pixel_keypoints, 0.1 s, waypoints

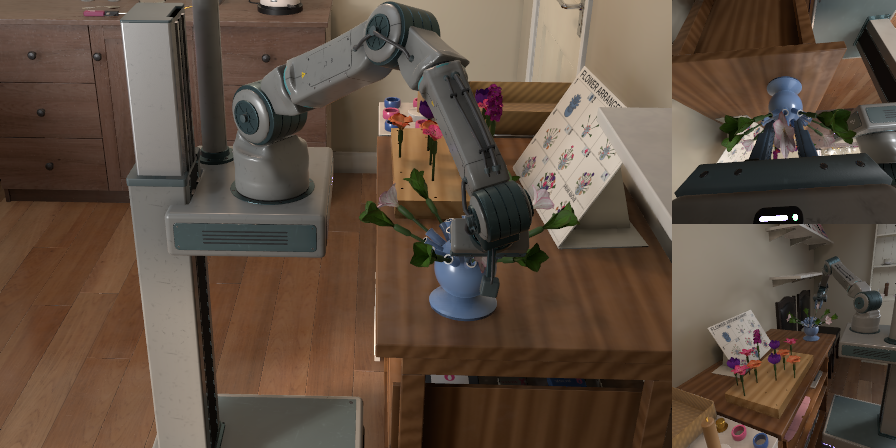R 230 49 1417, 4 30 95, -100 0 4, 29. Base. Camera 889, 0 -89 -45

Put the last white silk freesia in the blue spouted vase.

R652517510654548510629547509 B500500500
